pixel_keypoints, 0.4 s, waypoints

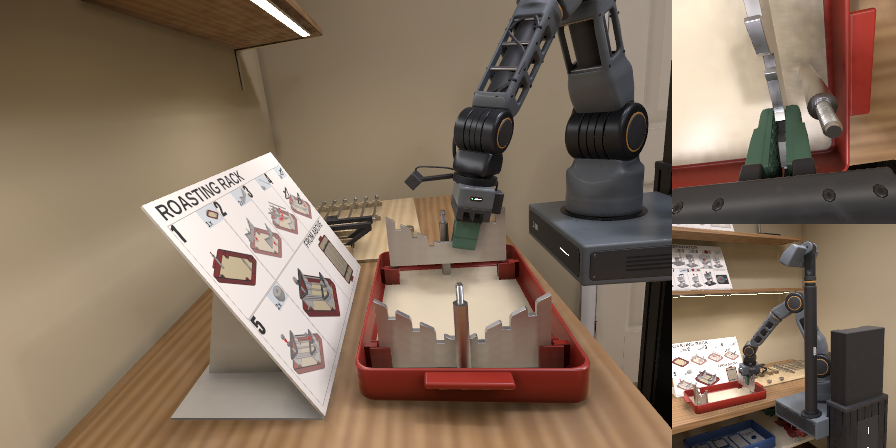R 223 29 699, -7 95 31, 18 -30 94, 8. Base. Camera 332, -14 -95 -28

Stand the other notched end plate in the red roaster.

R639444512628545516626539505 B500500500
